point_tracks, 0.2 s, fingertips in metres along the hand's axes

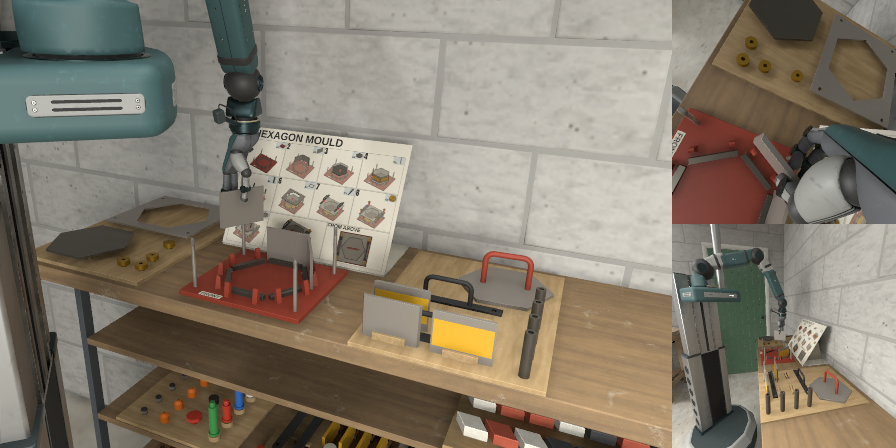R -180 -56 1227, 41 91 -12, -58 35 73, 0, tips 21 62 112, 24 76 97, 5 77 103. Base. Camera 553, 3 -94 -35
0: (227.8, 145.8, 1.241)
1: (251.8, 194.6, 1.220)
2: (247.3, 198.2, 1.234)
3 thumb: (0.021, 0.062, 0.112)
4 index: (0.024, 0.076, 0.097)
5 middle: (0.005, 0.077, 0.103)
base: (0.000, 0.000, 0.000)

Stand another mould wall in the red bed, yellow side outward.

0: (227.3, 145.8, 1.240)
1: (251.7, 194.6, 1.220)
2: (247.1, 198.3, 1.235)
3 thumb: (0.022, 0.075, 0.101)
4 index: (0.024, 0.073, 0.097)
5 middle: (0.005, 0.074, 0.103)
